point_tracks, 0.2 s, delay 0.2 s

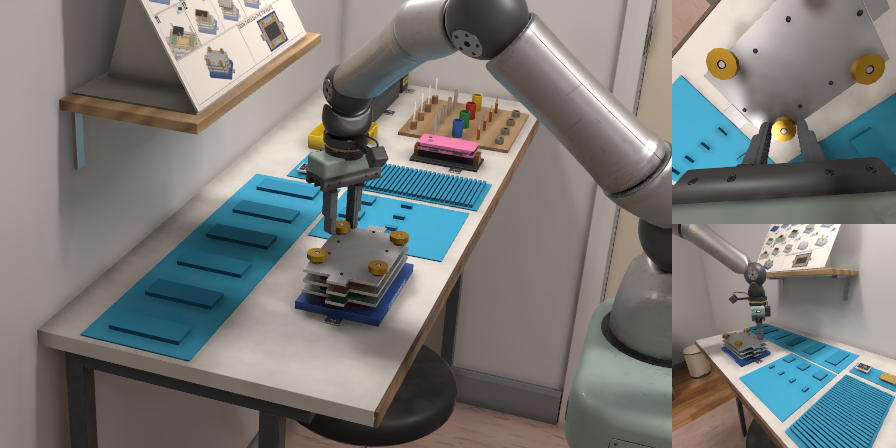R 8 -2 1768, -5 90 43, -80 22 -56, 32. Camera 839, 5 -90 -43
0: (344.2, 150.9, 1.716)
1: (353.0, 218.0, 1.782)
2: (326.6, 225.2, 1.753)

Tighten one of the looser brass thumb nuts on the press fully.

0: (344.1, 150.3, 1.716)
1: (354.4, 216.5, 1.785)
2: (325.1, 225.5, 1.749)
